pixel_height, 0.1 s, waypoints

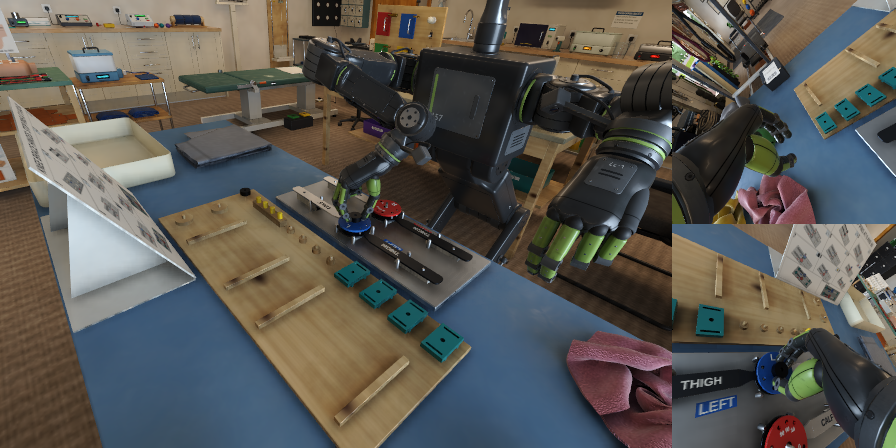R 59 378 620, 0 100 0, -99 0 -13, 19, tips 15 29 124, 24 64 125, 6 63 125, -10 42 57, -22 41 52. L 281 260 328, 1 100 -1, 75 0 66, 24, tips 15 -27 125, 24 -67 125, 6 -67 125, -10 -40 66, -21 -39 60. Base. Camera 440, 2 55 84, 100 -4 0

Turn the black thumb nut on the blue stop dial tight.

R355213062501580500485t503521493i498490497m500490496r499500499l500500500 L547261180500500500501t500501500i500500499m500500500r500501500l501500499 B499500500
